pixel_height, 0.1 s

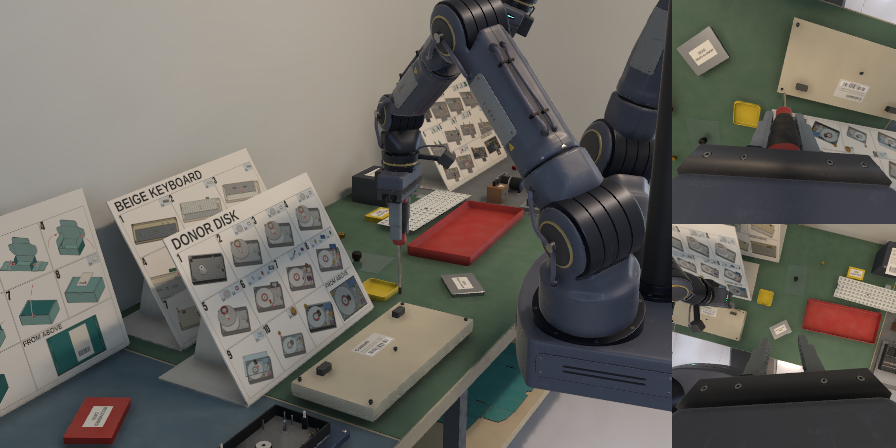R 287 291 1704, -38 92 10, 23 -1 97, 38. L 106 567 1532, -1 100 0, -41 -1 -91, 29. Base. Camera 754, -1 34 94, 100 2 0

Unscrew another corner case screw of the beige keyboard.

R486063463 L400230184500523499472
